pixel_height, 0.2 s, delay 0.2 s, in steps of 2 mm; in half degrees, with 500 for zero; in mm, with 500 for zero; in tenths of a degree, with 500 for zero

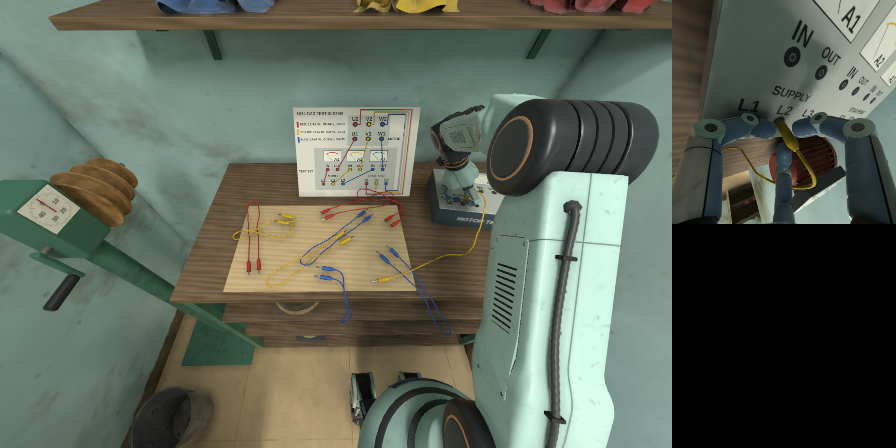R 410 523 492, 51 86 -11, 83 -52 -19, 21, tips 0 -18 132, 17 9 133, -17 9 133. Base. Camera 1521, 0 80 60, 100 0 0

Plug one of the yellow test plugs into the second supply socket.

R466198501507500531501t500499501i500501500m500500500 B500500500
